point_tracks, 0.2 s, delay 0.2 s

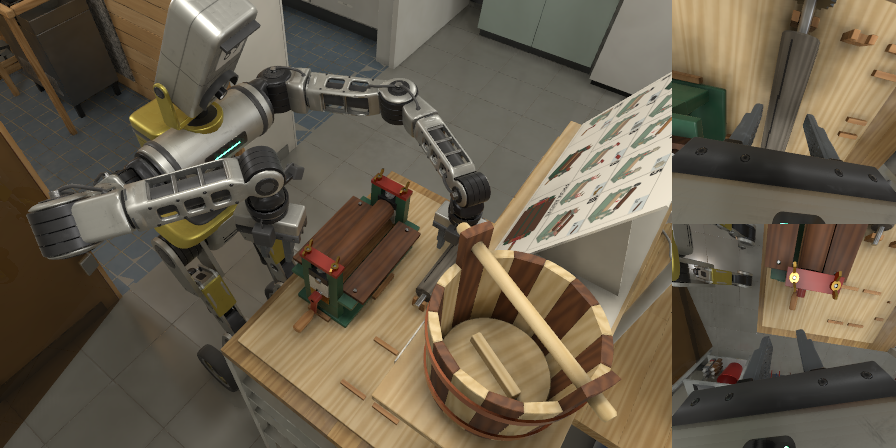R -107 51 919, 2 62 79, 97 19 -17, 34. L 272 60 1166, 2 61 79, 79 47 -39, 57. Base. Camera 1932, -2 -62 -79
0: (268.1, 208.7, 0.825)
1: (262.3, 248.0, 0.924)
2: (290.6, 253.9, 0.915)
10: (462.2, 216.7, 1.072)
11: (467.9, 257.5, 1.152)
12: (438.3, 241.1, 1.181)
base: (0.000, 0.000, 0.000)

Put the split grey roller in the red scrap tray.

10: (459.3, 227.5, 1.102)
11: (465.1, 266.4, 1.182)
12: (436.3, 250.2, 1.212)
